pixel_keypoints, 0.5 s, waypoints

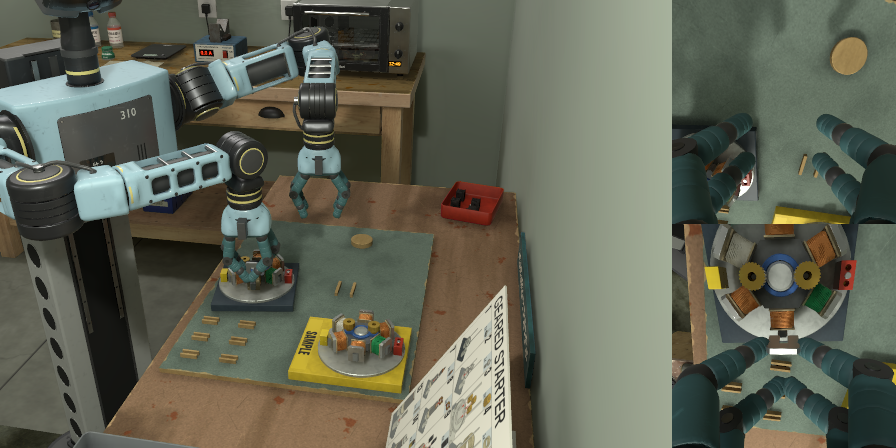R -152 82 1220, 1 88 47, 100 1 -4, 18, tips 19 -17 130, 19 17 130, -19 5 130, -19 -4 131. L -31 -33 1369, 1 89 46, 100 -1 -1, 49, tips 18 33 131, 19 -32 131, -19 -33 131, -19 33 131. Base. Camera 733, -1 -89 -46

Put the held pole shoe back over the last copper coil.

R410486504408574504421574505t499530484i499457467m500462465r500540462 L482391500503474500465474500i500500500m500500500r500501500 B500500500
